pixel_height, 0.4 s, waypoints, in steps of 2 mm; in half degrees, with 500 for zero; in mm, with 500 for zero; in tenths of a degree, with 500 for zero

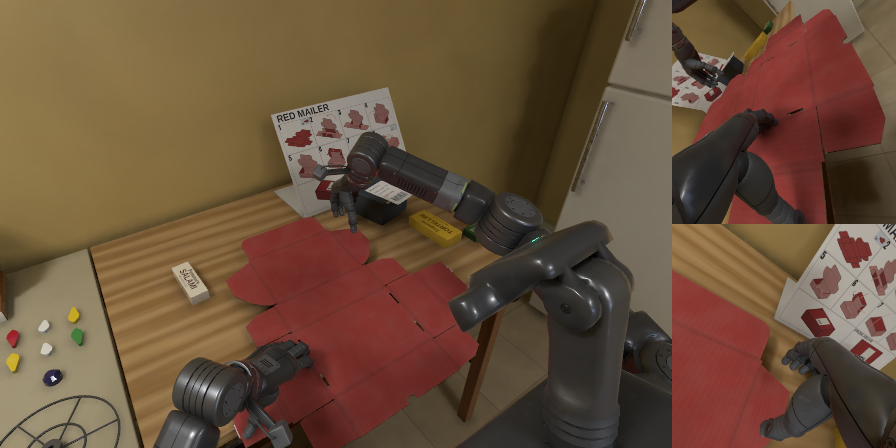R 13 567 834, 4 99 -11, -39 12 91, 78, tips 15 -1 124, 21 92 125, 4 92 125, -12 93 121, -27 94 107. L -107 654 416, -6 98 17, -59 10 -80, 96, tips 17 35 107, 21 -119 115, 3 -124 114, -13 -123 111, -28 -118 91. Base. Camera 1496, -1 57 82, 100 2 0

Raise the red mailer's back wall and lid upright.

R343228449493502497498t500503500i500499500m500500500r500500500l500500500 L280398415500501498500t500471516i500514505m500511504r500499499l500499499 B500500500
